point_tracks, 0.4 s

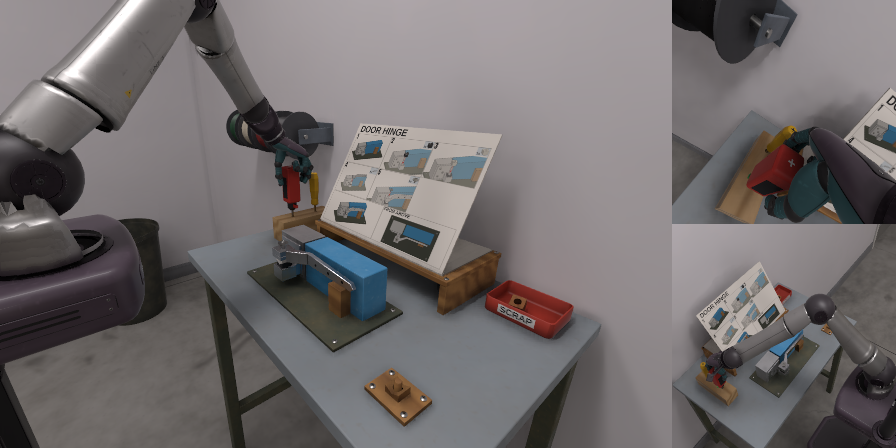R -130 -132 1002, -2 93 38, 81 -20 54, 59, tips 16 10 124, 24 83 126, 7 84 126, -10 41 65, -22 40 59. Base. Camera 416, -1 -94 -35
0: (290.5, 137.7, 0.957)
1: (279.7, 180.6, 0.981)
2: (303.0, 177.1, 1.023)
3: (0.016, 0.010, 0.124)
4: (0.024, 0.083, 0.126)
5: (0.007, 0.084, 0.126)
6: (-0.010, 0.041, 0.065)
7: (-0.022, 0.040, 0.059)
base: (0.000, 0.000, 0.000)

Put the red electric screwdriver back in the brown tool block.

0: (289.1, 112.8, 0.932)
1: (278.1, 157.4, 0.956)
2: (302.1, 154.9, 0.999)
3: (0.016, 0.009, 0.124)
4: (0.024, 0.084, 0.125)
5: (0.006, 0.084, 0.125)
6: (-0.010, 0.040, 0.066)
